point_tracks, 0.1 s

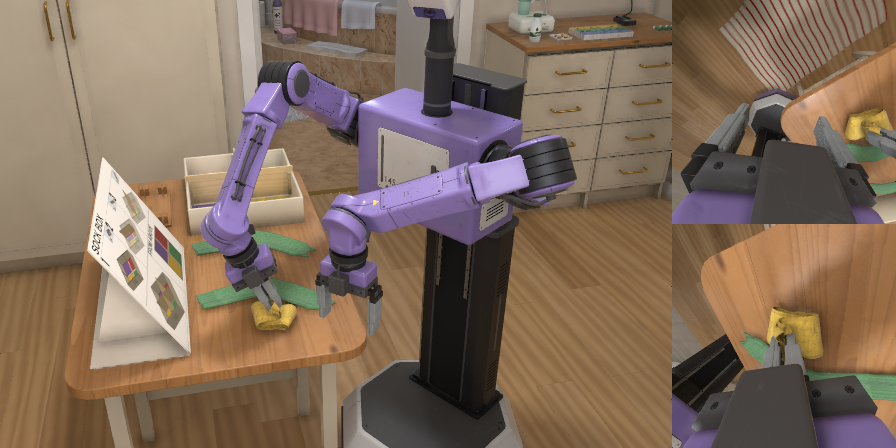R -132 161 1503, 40 76 51, -90 43 6, 9. L 24 176 1358, 1 87 49, -86 -24 45, 94. Base. Camera 917, -1 -88 -48
0: (244.8, 257.9, 1.443)
1: (277.9, 297.6, 1.502)
2: (265.4, 303.6, 1.504)
10: (347.6, 262.3, 1.300)
11: (322.0, 307.5, 1.384)
12: (374.7, 325.5, 1.333)
base: (0.000, 0.000, 0.000)

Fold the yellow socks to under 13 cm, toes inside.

0: (245.1, 261.1, 1.448)
1: (282.9, 298.4, 1.506)
2: (263.4, 308.0, 1.509)
10: (347.3, 262.2, 1.300)
11: (322.2, 307.9, 1.384)
12: (374.8, 325.5, 1.332)
